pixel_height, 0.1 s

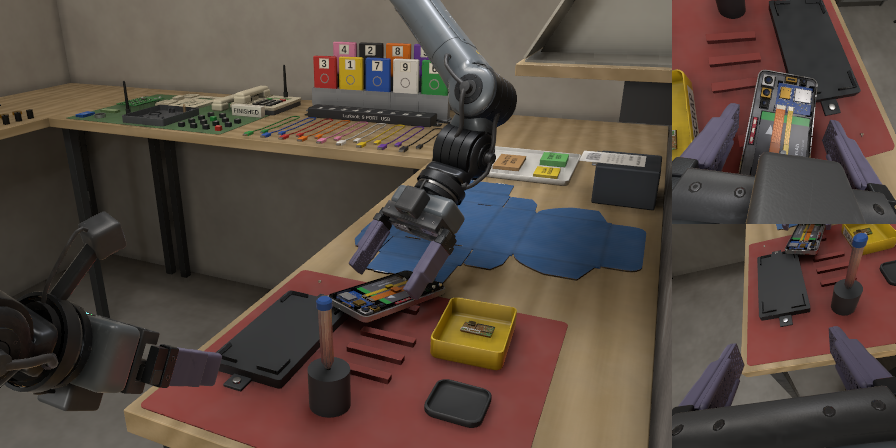R -166 323 494, 36 57 73, 90 1 -44, 90. L 58 380 763, -56 66 -50, -67 -1 74, 91. Base. Camera 426, -1 37 93, 100 2 0

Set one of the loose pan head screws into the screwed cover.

R161354103 L386278038 B500500500
